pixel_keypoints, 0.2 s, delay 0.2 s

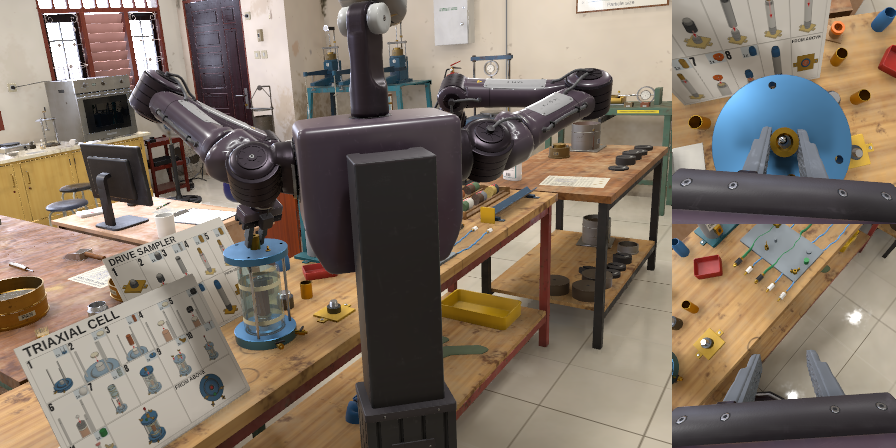R 272 -102 1619, 0 69 72, 99 -11 10, 50. L -214 45 1616, -21 76 62, 80 -23 55, 27. Base. Camera 759, -8 -96 -28

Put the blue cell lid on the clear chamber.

R607388499589443500614439500 L424475500422527496415529505 B500500500
